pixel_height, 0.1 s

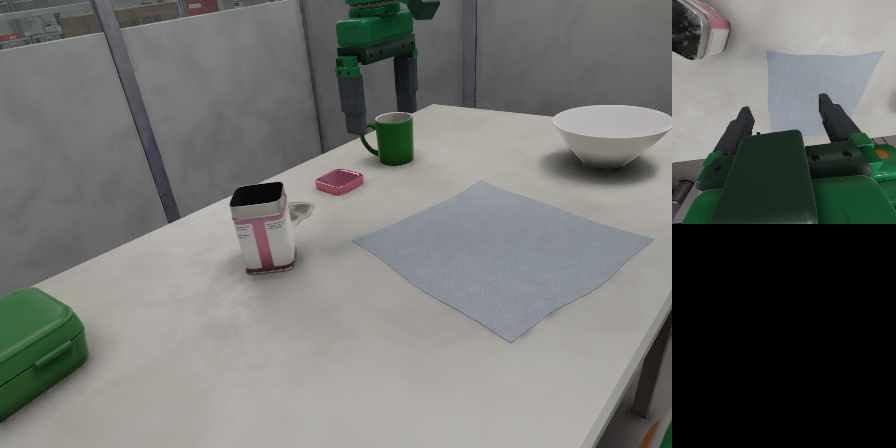R 41 173 619, 0 100 -1, 71 0 70, 94. Camera 375, -6 47 88, 99 13 0

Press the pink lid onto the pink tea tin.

R369107198501500500500
